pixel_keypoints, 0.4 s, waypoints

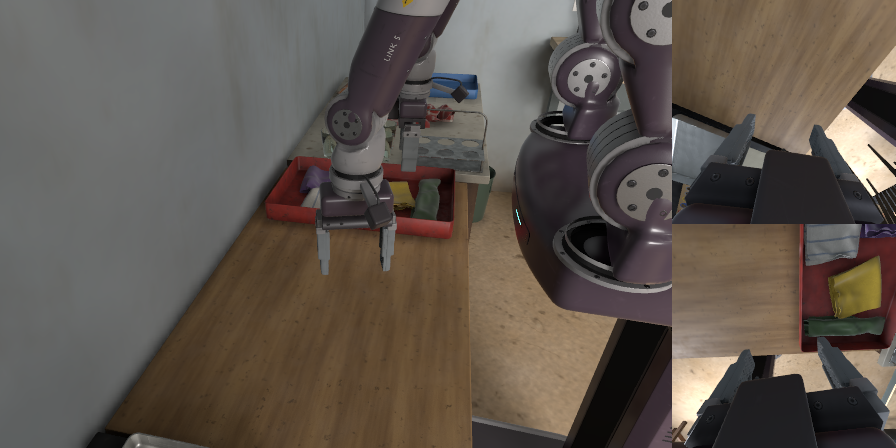R 145 -142 958, 0 84 54, 8 -54 84, 91. L 28 54 692, 1 84 55, 100 -5 6, 79. Base. Camera 1419, -2 -84 -55

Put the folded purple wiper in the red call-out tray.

done
